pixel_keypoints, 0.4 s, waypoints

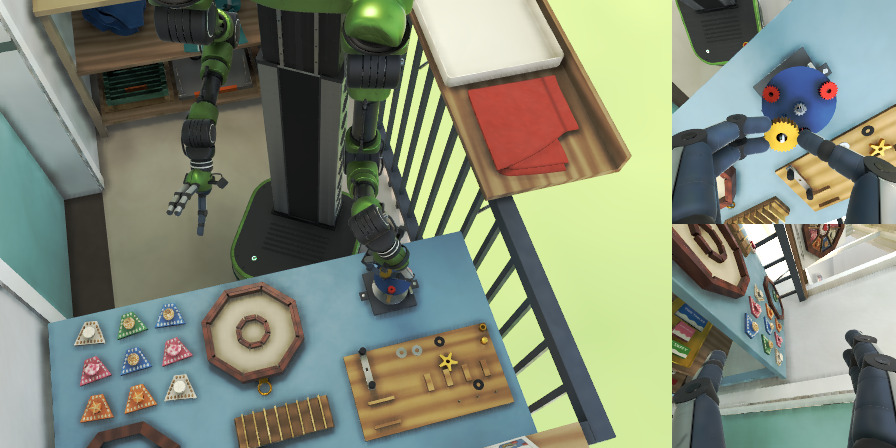R -392 -9 1694, -21 93 -31, -26 -36 -90, 126, tips 0 -75 146, 12 74 147, -12 74 147. L 130 127 1658, -4 42 90, 89 43 -17, 25, tips 0 21 129, 12 -20 131, -12 -21 131. Base. Camera 1674, 3 -45 -89

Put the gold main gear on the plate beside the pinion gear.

R365432500365508500339478500t500500500i500500500m500500500 L554547505553577505543570504t500494498i500505498m500504499 B500500500
